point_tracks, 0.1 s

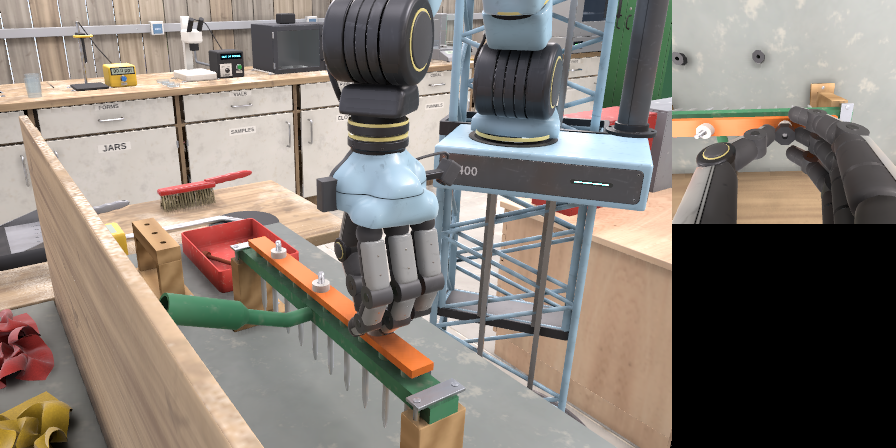R 43 88 652, 1 93 36, 45 31 -83, 22, tips 0 -22 176, 30 14 176, 0 23 179, -30 15 176. Camera 495, -1 -93 -36
0: (376.2, 199.7, 0.609)
1: (365.3, 296.4, 0.669)
2: (384.9, 312.8, 0.634)
3: (0.000, -0.022, 0.176)
4: (0.030, 0.014, 0.176)
5: (0.000, 0.023, 0.179)
6: (-0.030, 0.015, 0.176)

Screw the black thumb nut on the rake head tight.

0: (378.8, 199.1, 0.608)
1: (375.9, 298.2, 0.663)
2: (378.5, 310.4, 0.638)
3: (0.000, -0.011, 0.171)
5: (0.000, 0.013, 0.176)
